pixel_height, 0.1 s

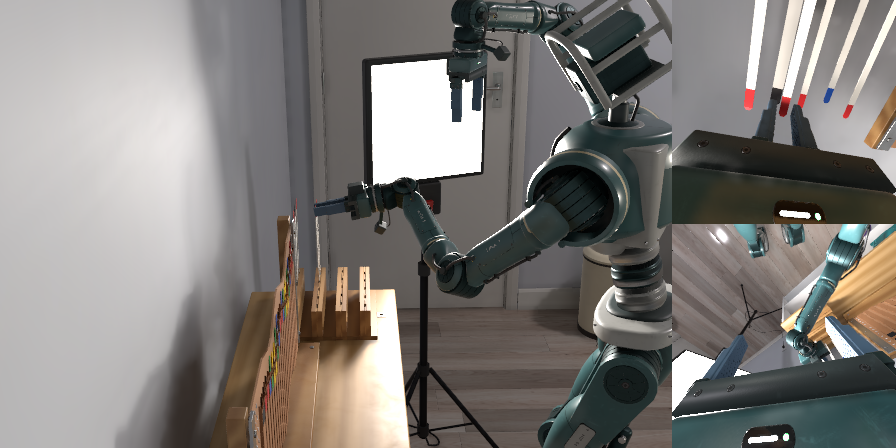R 275 423 1832, 0 100 0, -49 0 -87, 110. L -59 663 1893, -98 17 1, -1 0 -100, 21. Base. Camera 849, -1 35 94, 100 3 0

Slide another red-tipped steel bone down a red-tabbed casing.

R466110427 L318208186500500500479 B500500500
